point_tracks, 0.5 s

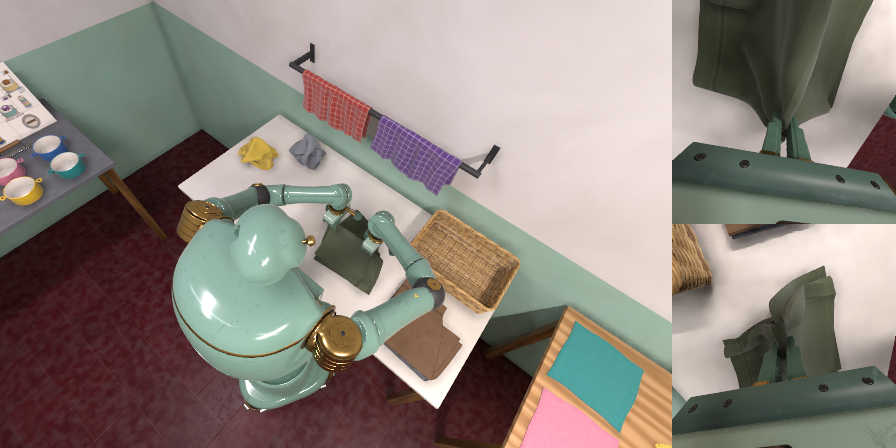R 141 104 1286, -6 51 86, -64 64 -42, 9. L -3 5 1340, -7 52 85, -64 63 -43, 9. Base. Camera 1288, 6 -51 -86
0: (376.1, 235.1, 1.183)
1: (373.2, 247.3, 1.292)
2: (368.9, 252.2, 1.280)
10: (336.4, 207.8, 1.237)
11: (332.1, 226.4, 1.333)
12: (336.6, 222.0, 1.346)
base: (0.000, 0.000, 0.000)

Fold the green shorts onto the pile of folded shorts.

0: (377.4, 229.7, 1.142)
1: (374.6, 242.4, 1.252)
2: (370.7, 246.9, 1.242)
10: (336.5, 201.9, 1.195)
11: (333.0, 220.4, 1.295)
12: (336.9, 216.4, 1.305)
